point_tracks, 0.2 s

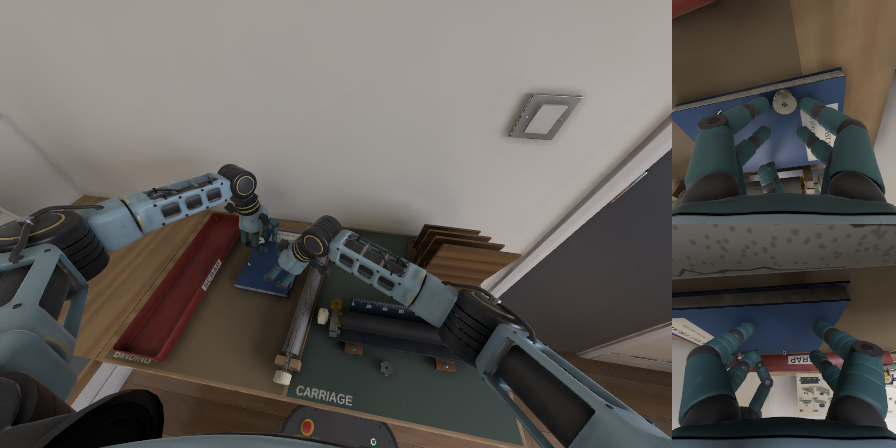R -153 119 627, -57 43 70, -27 71 -65, 60, tips 19 -38 131, 19 38 131, -19 38 131, -19 -38 131. L -215 53 696, 7 70 71, 42 -67 61, 32, tips 18 24 131, 19 -24 131, -19 -23 131, -19 23 131. Base. Camera 586, 0 -68 -73
0: (299.0, 251.7, 0.543)
1: (284.7, 255.1, 0.653)
2: (272.1, 279.7, 0.600)
3: (0.019, -0.038, 0.131)
4: (0.019, 0.038, 0.131)
5: (-0.019, 0.038, 0.131)
6: (-0.019, -0.038, 0.131)
10: (250.4, 211.5, 0.611)
11: (268.7, 234.7, 0.712)
12: (258.3, 246.9, 0.680)
13: (0.018, 0.024, 0.131)
14: (0.019, -0.024, 0.131)
15: (-0.019, -0.023, 0.131)
16: (-0.019, 0.023, 0.131)
base: (0.000, 0.000, 0.000)

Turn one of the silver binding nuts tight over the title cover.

0: (299.6, 254.3, 0.552)
1: (285.8, 256.6, 0.663)
2: (272.6, 282.7, 0.607)
3: (0.020, -0.040, 0.132)
4: (0.019, 0.042, 0.132)
10: (250.8, 211.4, 0.614)
11: (268.4, 234.1, 0.716)
12: (259.7, 246.7, 0.683)
15: (-0.019, -0.024, 0.131)
